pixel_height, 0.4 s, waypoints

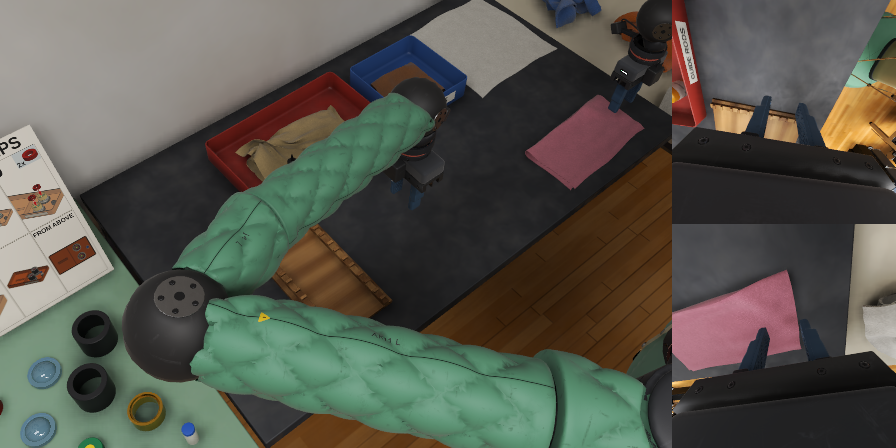R 616 1047 1091, -3 100 -3, 78 5 62, 44. L 120 939 748, 0 100 0, 62 0 -78, 36. Base. Camera 1091, 0 81 59, 100 0 0

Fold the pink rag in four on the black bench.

R616111012501500500504 L404193152 B500500500
